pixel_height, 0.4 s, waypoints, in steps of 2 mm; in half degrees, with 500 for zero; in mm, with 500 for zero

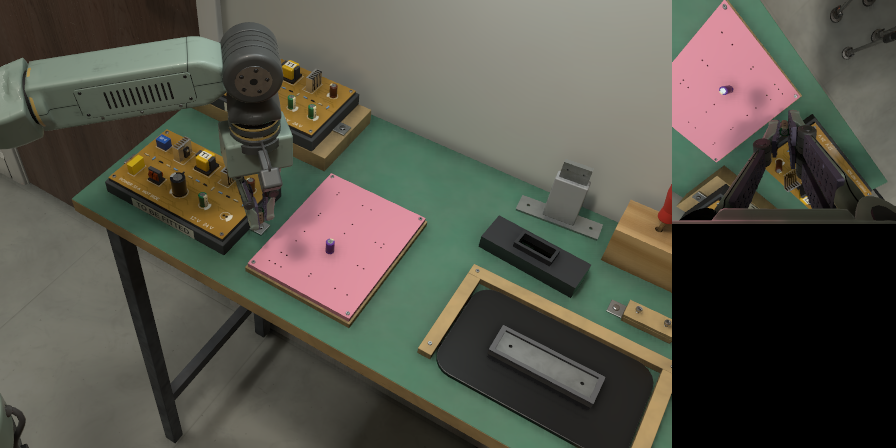R -75 774 709, 0 100 0, -95 0 -31, 10. Camera 1728, 3 75 66, 100 -4 0

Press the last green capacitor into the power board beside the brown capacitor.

R227192472501431500490
